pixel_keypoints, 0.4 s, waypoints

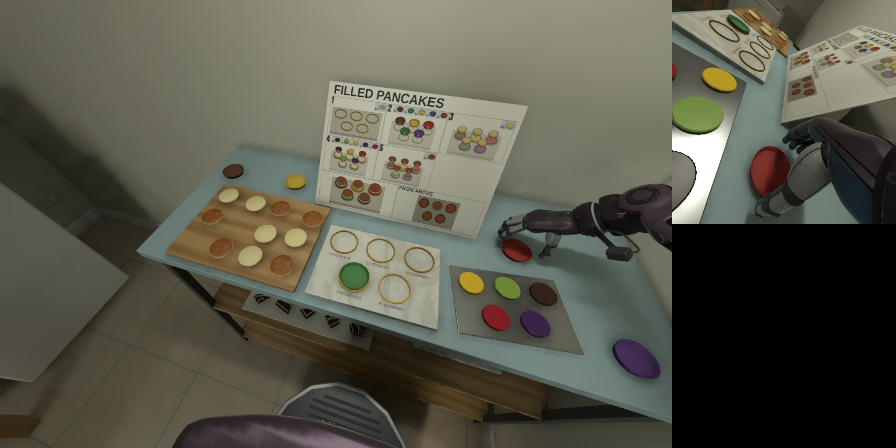R 425 50 571, 0 63 77, -81 -46 37, 74, tips 12 -4 104, 18 83 105, 3 82 106, -10 83 103, -23 80 90. Base. Camera 504, 0 -63 -77

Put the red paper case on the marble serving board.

R713487526703553520657521523t500500500m500501500r500500500l499503498
